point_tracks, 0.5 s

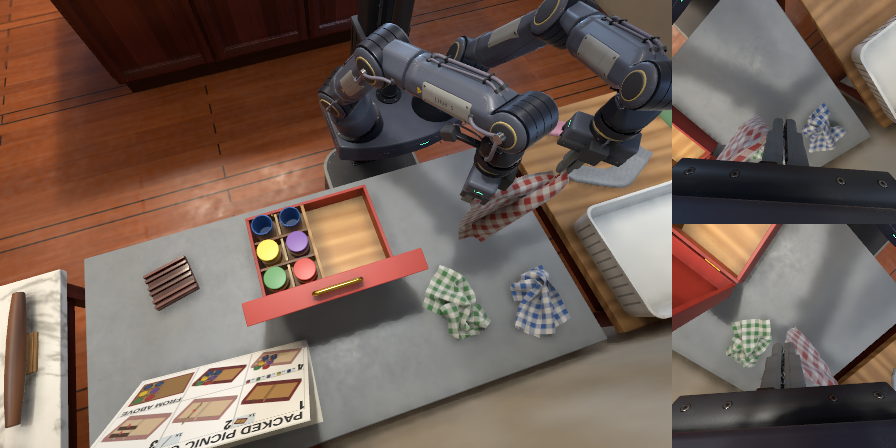R 268 -60 686, 3 37 93, 47 -82 32, 2. L 472 -117 697, 2 37 93, 89 42 -19, 2. Base. Camera 1730, -2 -38 -93
0: (491.4, 161.5, 0.574)
1: (465.7, 197.9, 0.682)
2: (469.4, 189.4, 0.689)
10: (606.6, 129.5, 0.586)
11: (569.9, 168.3, 0.695)
12: (558.9, 164.1, 0.699)
base: (0.000, 0.000, 0.000)

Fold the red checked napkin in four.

0: (490.1, 161.6, 0.570)
1: (464.2, 198.2, 0.677)
2: (467.5, 190.3, 0.684)
10: (610.2, 127.7, 0.587)
11: (572.5, 166.6, 0.696)
12: (562.5, 162.7, 0.700)
